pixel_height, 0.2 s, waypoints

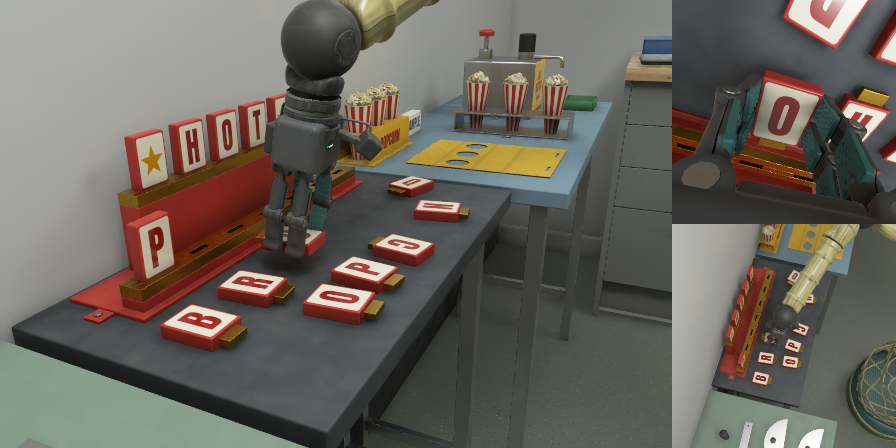R -56 271 694, -17 98 7, -39 0 -92, 49. Camera 320, -1 35 94, 100 2 0

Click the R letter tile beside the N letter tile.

R299223060500514505490
